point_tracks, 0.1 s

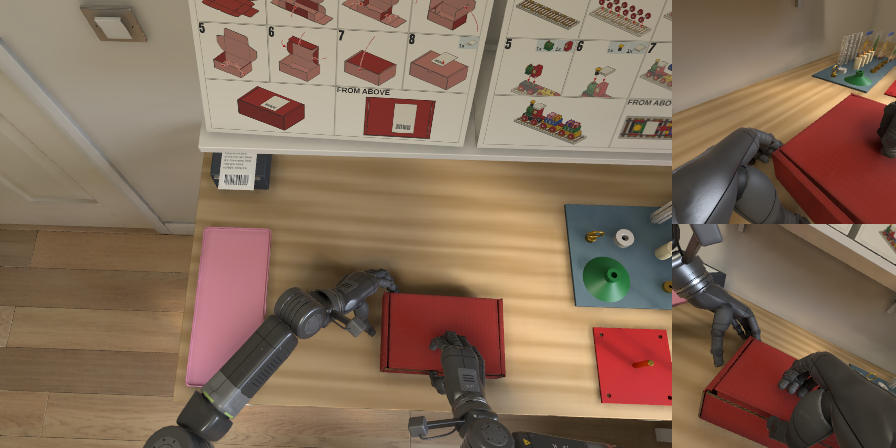R 187 260 1041, -19 12 97, 12 -98 14, 38, tips 16 23 124, 21 74 125, 4 77 125, -12 78 122, -28 78 109. L 93 172 1120, 49 52 70, -47 83 -29, 82, tips 15 3 124, 22 -92 126, 4 -97 125, -13 -97 122, -28 -97 106. Base. Camera 1163, -1 -33 -94
0: (460.8, 370.1, 0.924)
1: (433.2, 376.7, 1.037)
2: (436.1, 345.6, 1.045)
3: (0.016, 0.023, 0.124)
4: (0.021, 0.074, 0.125)
5: (0.004, 0.077, 0.125)
6: (-0.012, 0.078, 0.122)
7: (-0.028, 0.078, 0.109)
10: (353.5, 281.4, 1.036)
11: (369.6, 330.5, 1.105)
12: (392.2, 286.1, 1.135)
13: (0.015, 0.003, 0.124)
14: (0.022, -0.092, 0.126)
15: (0.004, -0.097, 0.125)
16: (-0.013, -0.097, 0.122)
17: (-0.028, -0.097, 0.106)
base: (0.000, 0.000, 0.000)

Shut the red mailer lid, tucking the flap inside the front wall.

0: (459.4, 367.6, 0.935)
1: (432.2, 379.7, 1.043)
2: (434.6, 349.6, 1.056)
3: (0.016, 0.022, 0.124)
4: (0.021, 0.073, 0.125)
5: (0.004, 0.074, 0.124)
7: (-0.028, 0.077, 0.109)
10: (353.6, 281.5, 1.036)
11: (369.6, 330.7, 1.105)
12: (392.4, 286.1, 1.135)
14: (0.022, -0.094, 0.126)
